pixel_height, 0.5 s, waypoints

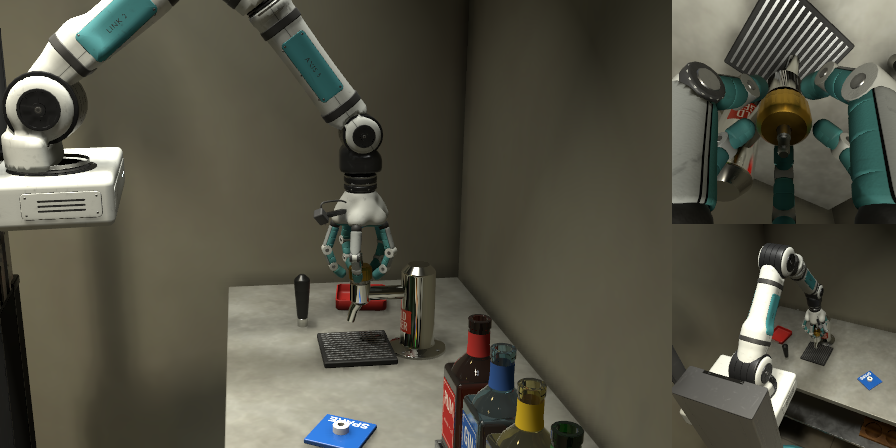R 44 460 1397, 1 100 0, 17 0 99, 51, tips 0 -33 146, 32 -11 146, 19 27 146, -20 27 146, -31 -10 146. Camera 623, 0 26 97, 100 0 0

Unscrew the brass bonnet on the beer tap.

R360268163501621500501t500500500i500500501m500500500r500500500l499499500
